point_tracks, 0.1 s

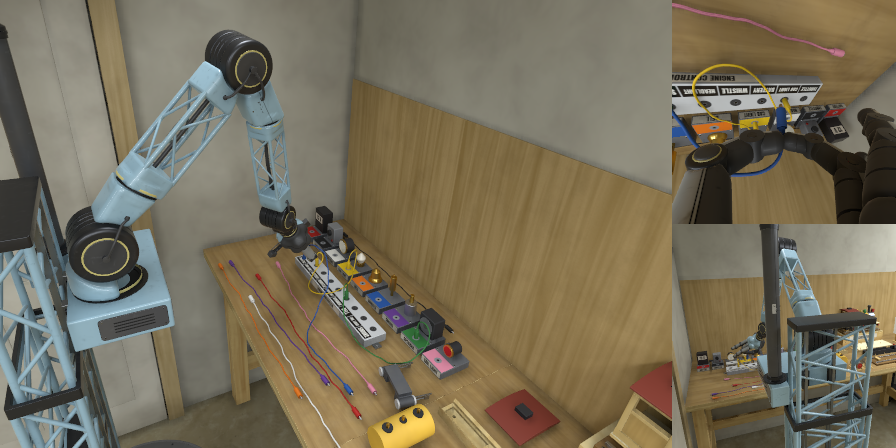R -106 88 1544, 23 40 89, -62 -64 45, 0, tips 0 -11 159, 30 98 175, 0 7 162, -30 106 172. Base. Camera 973, 5 -88 -47
0: (293.5, 235.3, 1.437)
1: (306.0, 250.3, 1.539)
2: (302.6, 246.4, 1.548)
3: (0.000, -0.011, 0.159)
4: (0.030, 0.098, 0.175)
5: (0.000, 0.007, 0.162)
6: (-0.030, 0.106, 0.172)
base: (0.000, 0.000, 0.000)

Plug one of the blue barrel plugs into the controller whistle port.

0: (297.1, 236.5, 1.432)
1: (310.5, 251.6, 1.532)
2: (306.4, 248.5, 1.541)
3: (0.000, 0.013, 0.140)
4: (0.030, 0.096, 0.176)
5: (0.000, -0.030, 0.128)
6: (-0.030, 0.109, 0.170)
